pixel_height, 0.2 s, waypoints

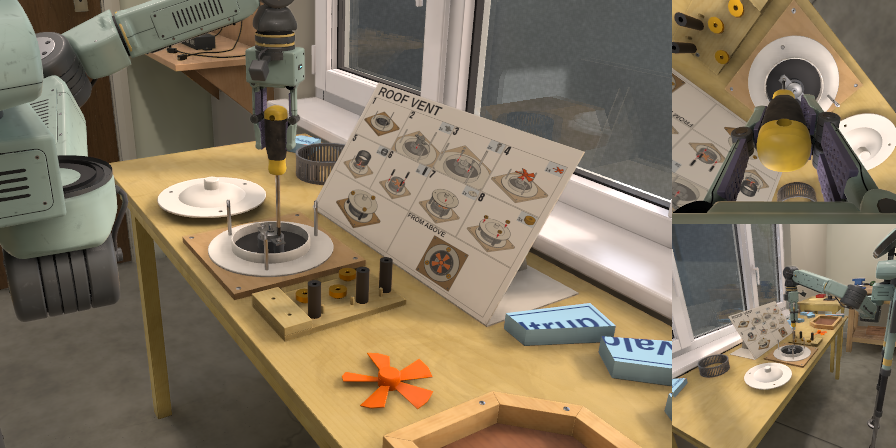R -96 335 1123, 0 100 0, -96 0 28, 35. Base. Camera 568, 0 40 92, 100 -1 0

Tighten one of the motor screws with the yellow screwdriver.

R275136233500445500491 B500500500
